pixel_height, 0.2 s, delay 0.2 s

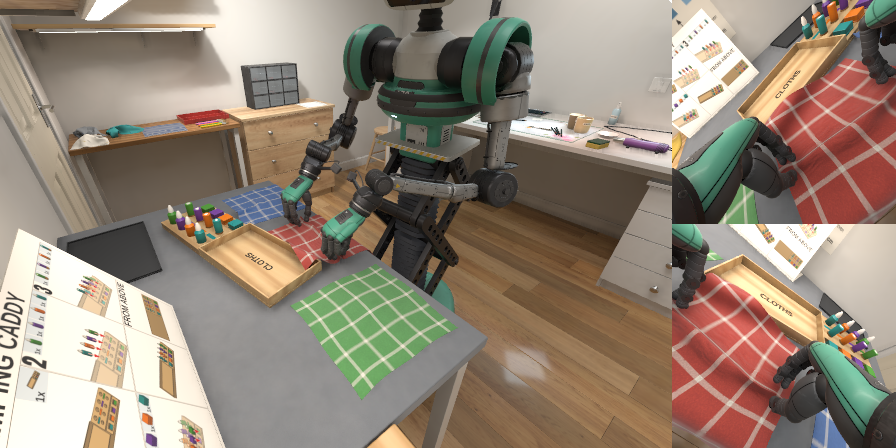R -123 496 834, 2 100 -4, -75 -2 -66, 17, tips 16 21 125, 24 53 126, 7 53 126, -9 40 66, -21 39 59. L -11 496 664, -4 100 4, 90 2 43, 11, tips 15 -25 124, 24 -49 125, 6 -52 125, -10 -40 66, -22 -39 60. Base. Camera 512, -1 52 85, 100 2 0

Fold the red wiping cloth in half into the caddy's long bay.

R299221011501500500491t500509499i500495500m500498499r500500500l500500500 L335253013500500499491t500492499i499504499m500504499r500500499l501500498 B500500500
